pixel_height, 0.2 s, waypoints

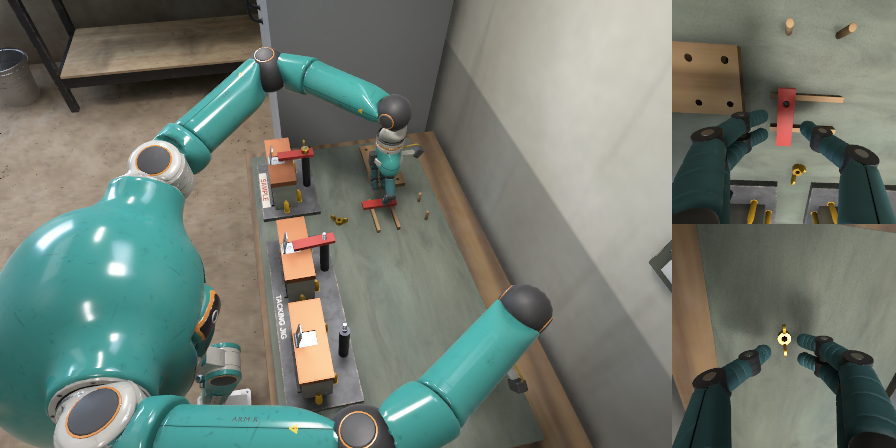R 263 795 283, -5 100 -1, -94 -5 -33, 28, tips 0 -23 145, 12 22 146, -12 23 146. L 123 787 712, 0 100 -1, 20 -1 -98, 35, tips 0 26 145, 12 -25 147, -12 -25 147. Base. Camera 854, 1 79 61, 100 -1 0

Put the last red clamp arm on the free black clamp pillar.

R472367059500500500499t500500500i500500500m500500500 L381196051500500500494t500496500i500504500m500504500 B500500500
